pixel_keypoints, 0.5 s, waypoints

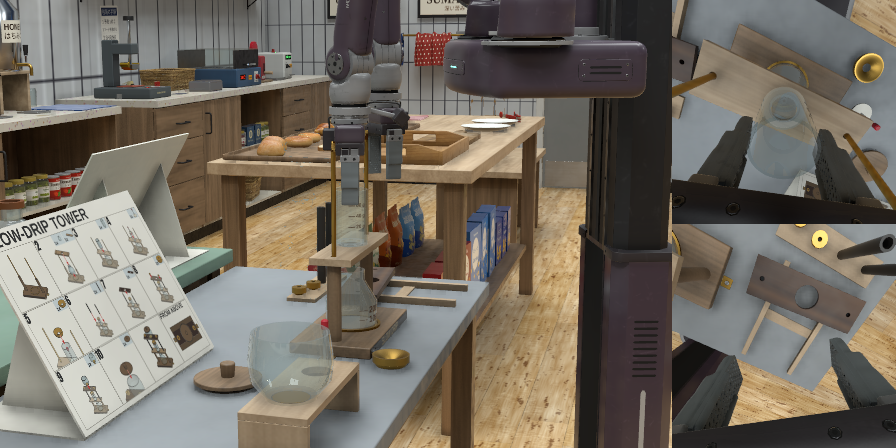R 93 -106 2083, 1 98 18, -36 -16 92, 84. L 25 -50 1822, 1 98 18, -3 18 -98, 59. Base. Camera 527, -1 -98 -18

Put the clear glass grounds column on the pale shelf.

R546327500 L513353500513464496514451505 B500500500
